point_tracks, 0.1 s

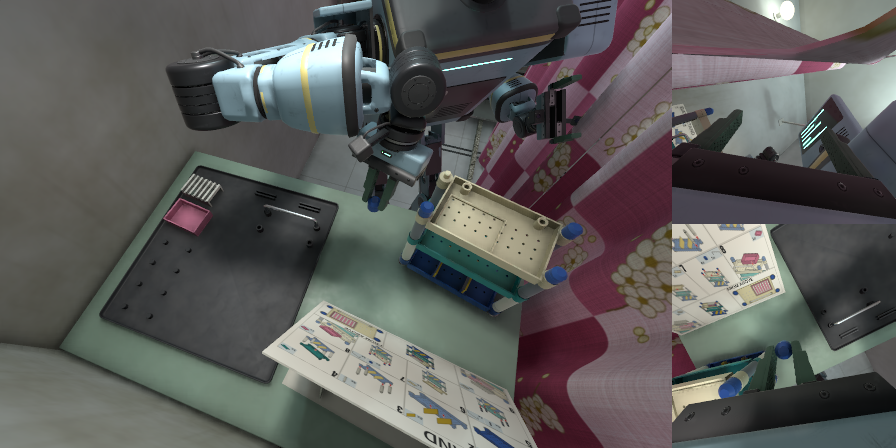R 71 -45 564, -17 68 71, -82 -49 28, 22. L 523 -256 694, -15 15 -98, -10 -98 -14, 110. Base. Camera 741, -3 -46 -89
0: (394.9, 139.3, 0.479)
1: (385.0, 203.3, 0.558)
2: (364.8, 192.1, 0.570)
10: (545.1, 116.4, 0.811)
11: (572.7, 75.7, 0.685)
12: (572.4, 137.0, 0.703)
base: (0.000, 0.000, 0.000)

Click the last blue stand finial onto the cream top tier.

0: (427.6, 119.4, 0.467)
1: (407.2, 184.4, 0.551)
2: (397.2, 179.2, 0.556)
10: (545.1, 116.3, 0.811)
11: (572.7, 75.8, 0.685)
12: (572.4, 137.0, 0.703)
